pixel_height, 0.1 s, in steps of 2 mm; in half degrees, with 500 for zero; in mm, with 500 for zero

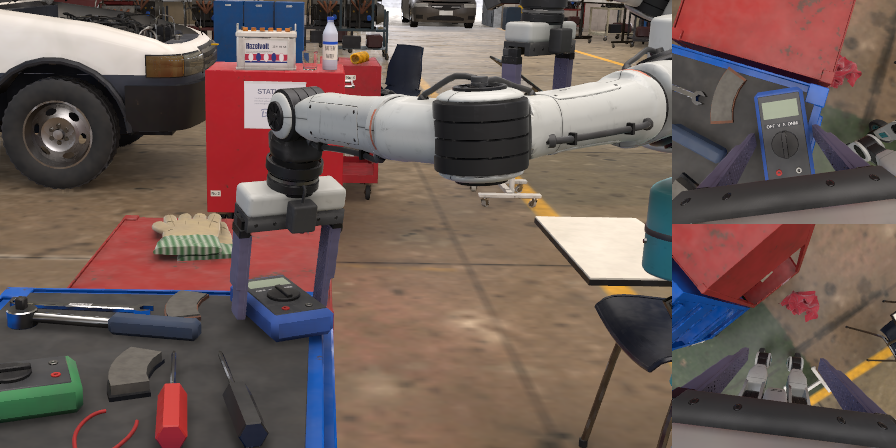R 313 225 1426, 0 100 0, 70 0 72, 128. L -64 410 1132, -9 98 19, 90 0 44, 103. Camera 1319, 1 26 97, 100 -2 0

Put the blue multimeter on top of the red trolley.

R533129547 L280301455500500500471
